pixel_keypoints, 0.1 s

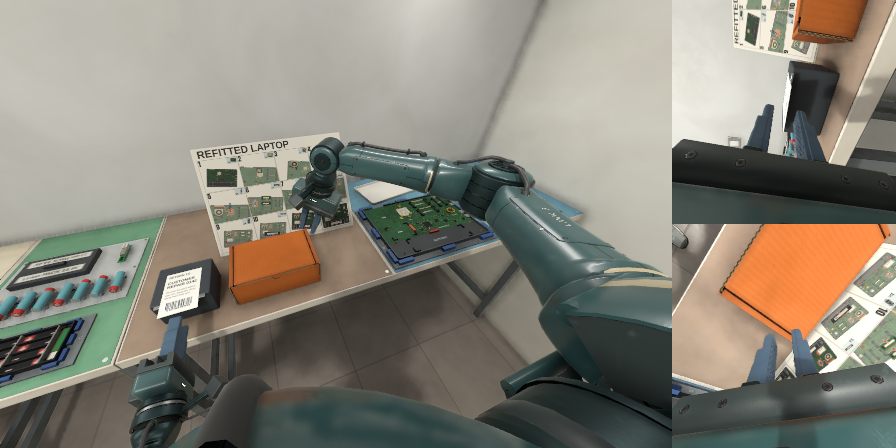R -73 5 596, -27 69 67, -92 -40 4, 20. L -310 205 440, -32 -61 72, -8 78 62, 26. Base. Head -20 40. Camera 521, 0 -77 -64

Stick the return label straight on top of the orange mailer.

R487444504484503503471494508 L323765499342665499331650496 B500500500
